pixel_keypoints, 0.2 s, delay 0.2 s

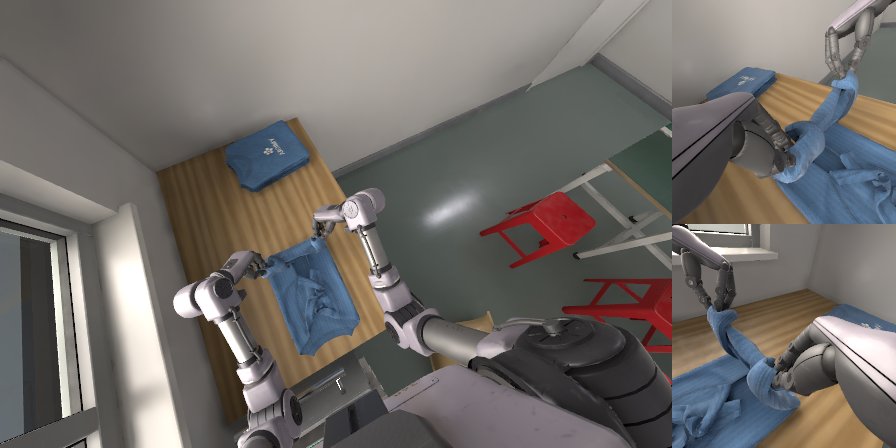R -52 38 755, -23 70 68, -87 -45 17, 0, tips 15 39 125, 21 54 126, 5 53 127, -11 47 121, -28 49 109. L -230 141 715, 36 35 86, -3 93 -37, 1, tips 14 -36 125, 21 -51 126, 5 -52 126, -11 -47 122, -28 -49 109. Base. Camera 936, 0 -36 -93

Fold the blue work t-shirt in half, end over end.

R491476500t505541478i498479491m500484491r500500500l500500500 L400552500427566502428561497t505460479i498524488m500512494r500500500l500500500 B428499499
